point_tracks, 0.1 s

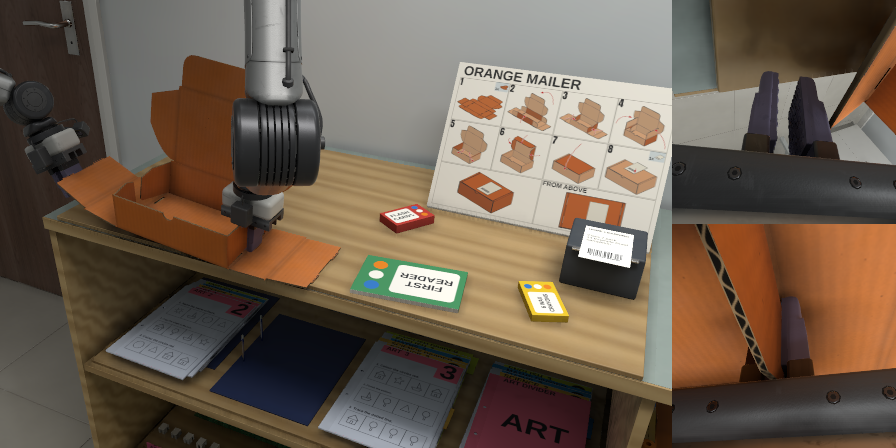R -151 29 1171, -11 83 54, 91 31 -29, 3. L -501 -71 1264, 39 88 27, 83 -21 -52, 13. Base. Camera 1404, 2 -88 -47
0: (253.0, 180.8, 1.106)
1: (244.7, 237.2, 1.174)
2: (255.7, 241.2, 1.168)
10: (42.2, 128.9, 1.232)
11: (79.6, 184.1, 1.256)
12: (69.0, 188.2, 1.273)
base: (0.000, 0.000, 0.000)

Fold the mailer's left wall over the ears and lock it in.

0: (249.1, 180.2, 1.109)
1: (244.5, 237.8, 1.176)
2: (254.3, 240.9, 1.169)
10: (47.1, 116.3, 1.213)
11: (91.3, 169.7, 1.227)
12: (69.1, 179.2, 1.262)
